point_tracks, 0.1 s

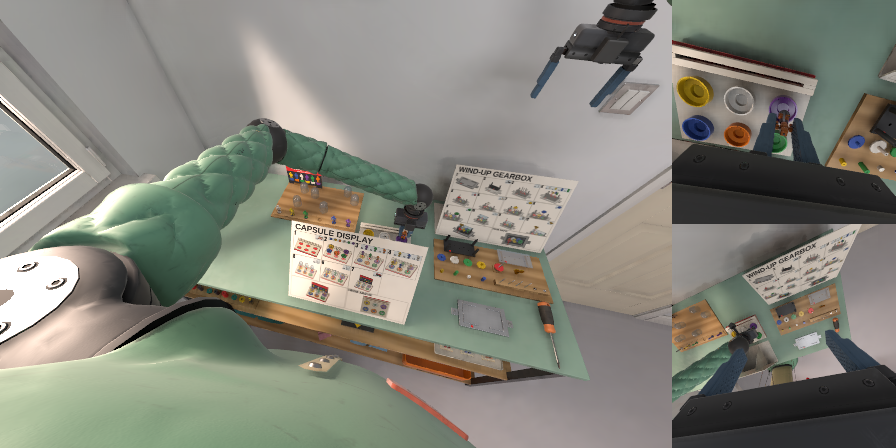R 528 -295 530, 1 61 79, 93 29 -23, 110. L 275 38 924, 1 61 79, 98 17 -14, 22. Base. Head 22 52. Camera 837, -1 -61 -79
0: (614.7, 27.9, 0.435)
1: (532.9, 90.2, 0.545)
2: (598.6, 99.5, 0.515)
10: (411.1, 213.2, 0.829)
11: (409.0, 233.4, 0.921)
12: (398.3, 231.6, 0.927)
base: (0.000, 0.000, 0.000)
head: (0.384, 0.906)

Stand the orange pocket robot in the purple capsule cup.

0: (614.5, 27.9, 0.435)
1: (532.8, 90.2, 0.545)
2: (598.4, 99.5, 0.515)
10: (411.0, 213.2, 0.830)
11: (407.6, 233.1, 0.923)
12: (399.4, 231.7, 0.927)
